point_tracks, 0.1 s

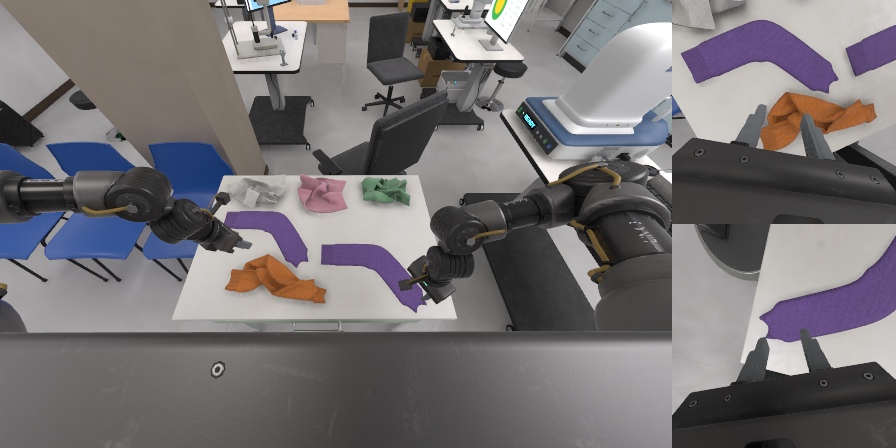R 242 193 658, 0 53 85, -54 -71 45, 43. L -279 47 655, 20 25 95, 80 51 -30, 48. Base. Camera 1554, 0 -53 -85
0: (432.6, 274.8, 0.556)
1: (425.3, 297.9, 0.644)
2: (410.1, 279.7, 0.672)
10: (209.9, 229.8, 0.541)
11: (247.6, 245.2, 0.645)
12: (232.0, 232.9, 0.665)
base: (0.000, 0.000, 0.000)

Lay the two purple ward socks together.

0: (432.6, 275.0, 0.562)
1: (425.3, 298.0, 0.649)
2: (410.2, 279.9, 0.677)
10: (230.4, 230.1, 0.552)
11: (262.7, 244.4, 0.659)
12: (244.6, 234.9, 0.675)
